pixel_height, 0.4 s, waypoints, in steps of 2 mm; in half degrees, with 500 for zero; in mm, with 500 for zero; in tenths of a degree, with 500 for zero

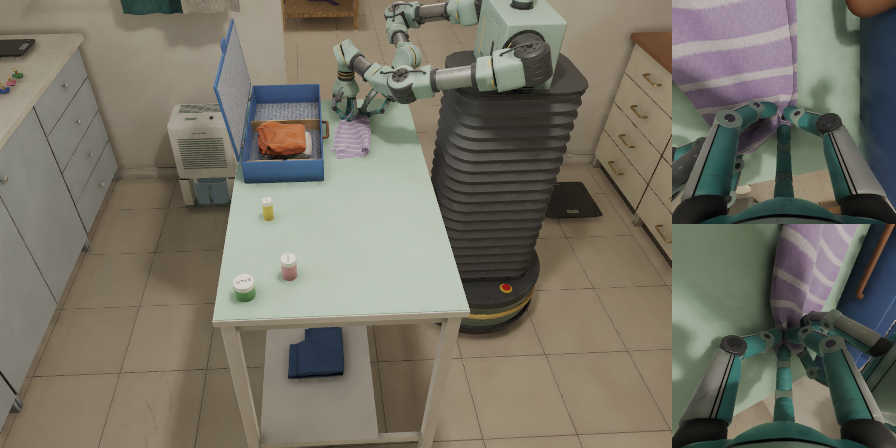R 102 983 1731, -60 78 -16, -79 -55 26, 6, tips 0 -11 146, 11 5 147, -8 5 147. L 29 999 1728, -1 100 0, -98 -1 -22, 16, tips 0 8 147, 16 -10 147, -19 -11 147. Base. Camera 1855, 0 66 75, 100 1 0

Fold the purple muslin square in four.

R365111436500500500494t500507497i489495494m511493493 L345116427500500500491t500493499i495503499m503501499
